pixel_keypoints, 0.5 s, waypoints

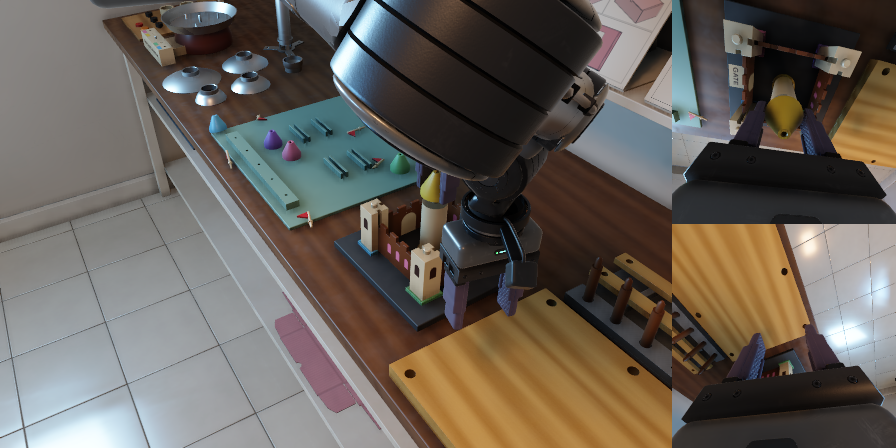R 171 99 721, 4 79 61, -96 20 -19, 57. L 168 -62 1026, 4 80 61, 52 50 -69, 50. Base. Camera 748, -4 -79 -61

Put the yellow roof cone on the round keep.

R656505498673612499614634498 L603361507610468511587441506 B499500500
